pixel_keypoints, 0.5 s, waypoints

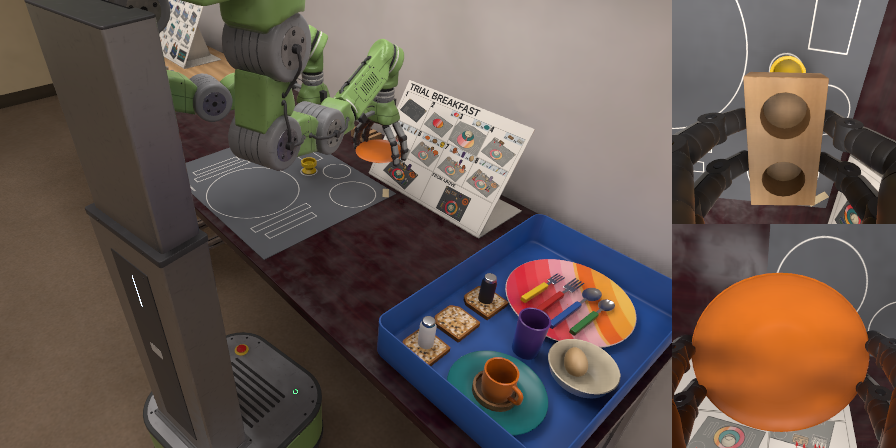R 118 -202 1394, 0 80 60, -73 -41 54, 120, tips 19 -71 147, 18 65 147, -18 63 148, -18 -69 146. L -63 -269 1481, 0 80 61, 70 -44 57, 47, tips 19 32 146, 18 -31 146, -18 -31 146, -18 32 146. Base. Camera 823, 0 -80 -60

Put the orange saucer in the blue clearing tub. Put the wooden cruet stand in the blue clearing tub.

R544328499561400502526377497t500506502i500482503m500486502r500523504 L485327436493383437480394439t500490497i500514497m500516496r500485497 B500499500
